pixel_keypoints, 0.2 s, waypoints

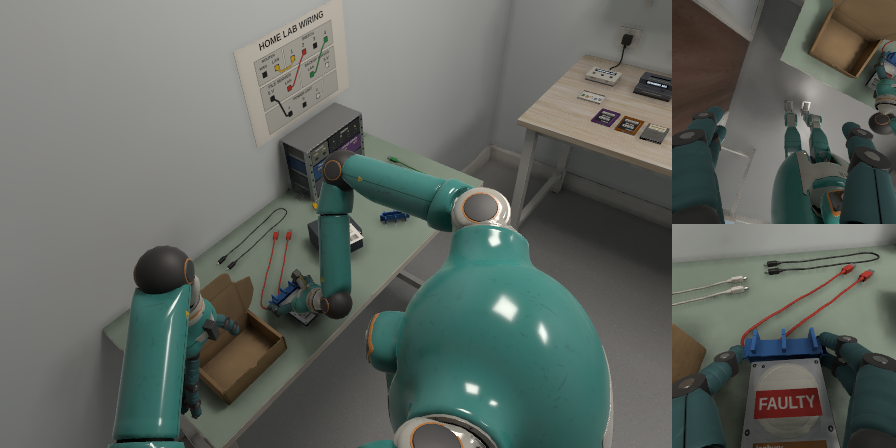R -132 189 1337, -57 4 82, 67 -55 49, 80, tips 0 -52 145, 12 45 146, -12 44 146. L -201 231 820, 10 71 69, 33 -68 66, 126, tips 0 75 145, 12 -74 147, -12 -74 147. Base. Camera 1077, -9 -71 -70

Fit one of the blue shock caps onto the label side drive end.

R473610501435624500464587503t500497500i500503500m500503500 L355647500397655500353771501 B500500500
